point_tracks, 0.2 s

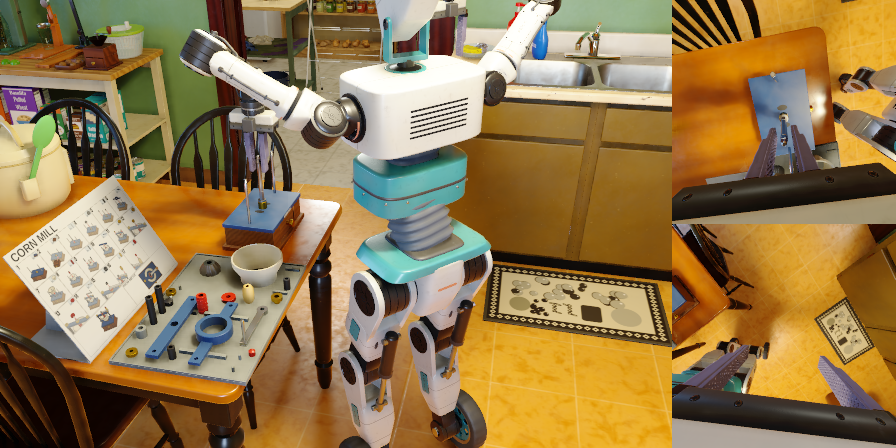R 324 -517 1960, 3 87 49, 86 -27 43, 128. L -222 -164 1837, 3 87 49, 95 12 -28, 26. Base. Camera 1732, -3 -87 -49
0: (443.0, 14.0, 1.902)
1: (421.5, 58.2, 1.928)
2: (459.5, 50.7, 1.992)
10: (253.8, 126.3, 1.779)
11: (265.2, 166.6, 1.831)
12: (250.5, 165.1, 1.844)
base: (0.000, 0.000, 0.000)

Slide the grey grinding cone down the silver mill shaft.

0: (443.0, 14.0, 1.901)
1: (421.5, 58.2, 1.928)
2: (459.6, 50.7, 1.992)
10: (252.3, 115.0, 1.761)
11: (263.8, 156.0, 1.813)
12: (248.8, 154.6, 1.826)
